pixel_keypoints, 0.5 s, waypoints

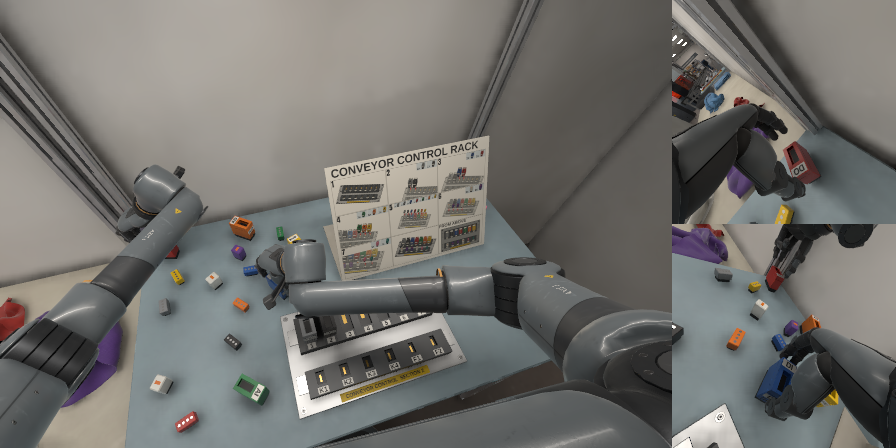R -140 137 735, 1 61 79, -72 -54 43, 63, tips 17 8 123, 27 88 125, 6 87 124, -13 40 67. L -461 31 772, -1 62 79, 100 1 0, 76, tips 17 -1 123, 28 -93 125, 6 -94 125, -13 -40 66. Base. Camera 1598, 0 -62 -79

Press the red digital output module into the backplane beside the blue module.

R433546509452600511433571505t500503500i500491500m500496500r500500499 L294469500336517500302516500t500500500i500500500m500500500r500500500 B500500500
